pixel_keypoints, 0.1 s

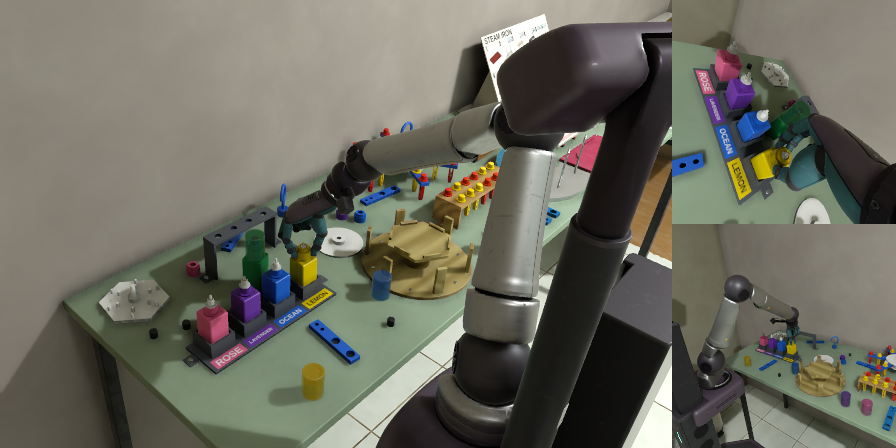R -66 53 1294, -4 83 56, -99 -9 7, 21, tips 13 28 124, 24 63 126, 5 65 125, -9 41 58, -21 41 53. Base. Camera 880, 5 -83 -56

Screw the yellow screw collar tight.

R468462500473541497462534504t507533487i497482493m500486493r499501499l500500499 B500500500
